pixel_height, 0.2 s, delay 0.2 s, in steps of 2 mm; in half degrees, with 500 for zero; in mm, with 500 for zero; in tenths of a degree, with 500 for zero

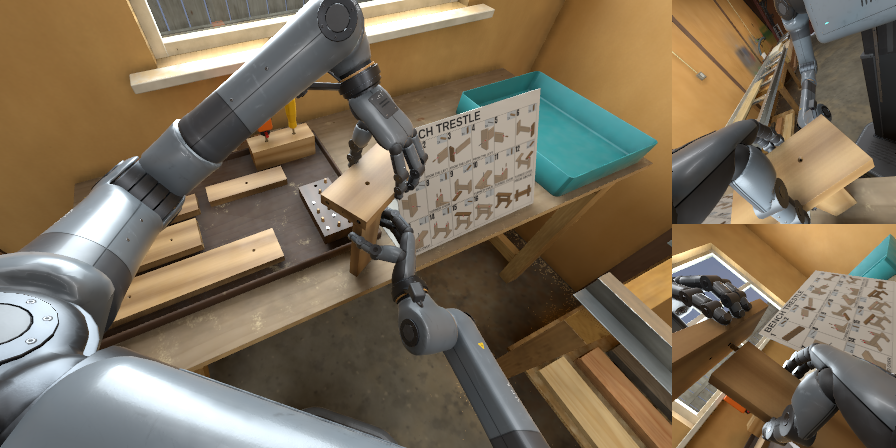R 63 494 365, -78 -2 63, 63 -1 78, 63, tips 17 7 124, 27 87 125, 6 87 125, -16 87 121. L 71 368 377, 0 100 -3, -79 1 62, 84, tips 16 4 124, 28 -96 125, 6 -97 125, -17 -97 121. Base. Camera 1499, 0 80 60, 100 0 0

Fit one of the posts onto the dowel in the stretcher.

R367226499498500500485t504548487i500472496m500483498r498493500 L376178561500500500485t503452497i498531499m500517499r500509501 B500500500
